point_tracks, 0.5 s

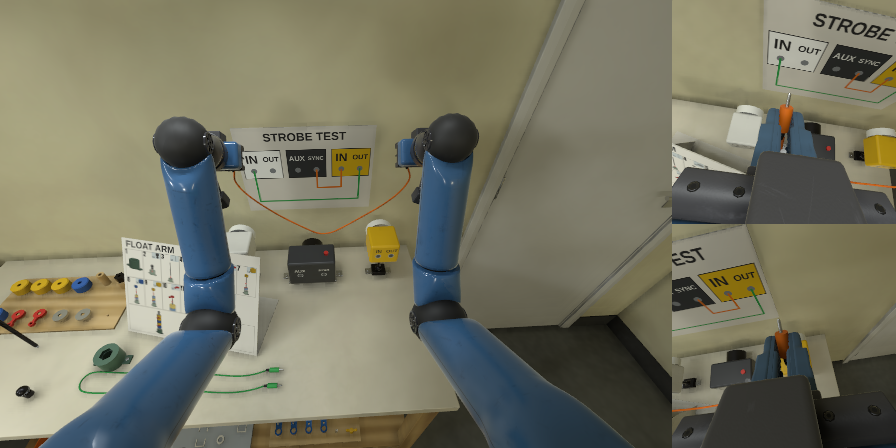R 165 -147 661, -5 -7 100, 100 -3 4, 11. L -235 -135 645, -4 -7 100, 100 -3 4, 12. Base. Camera 841, 0 -74 -67
0: (425.0, 150.3, 0.541)
1: (399.6, 159.8, 0.660)
2: (413.0, 159.5, 0.661)
10: (210.5, 154.3, 0.525)
11: (238.3, 163.2, 0.646)
12: (224.1, 163.6, 0.644)
base: (0.000, 0.000, 0.000)

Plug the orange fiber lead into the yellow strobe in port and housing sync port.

0: (424.6, 150.3, 0.541)
1: (401.7, 159.7, 0.660)
2: (410.2, 159.5, 0.661)
10: (210.2, 154.4, 0.526)
11: (235.5, 163.4, 0.646)
12: (226.5, 163.6, 0.645)
base: (0.006, -0.100, 0.000)
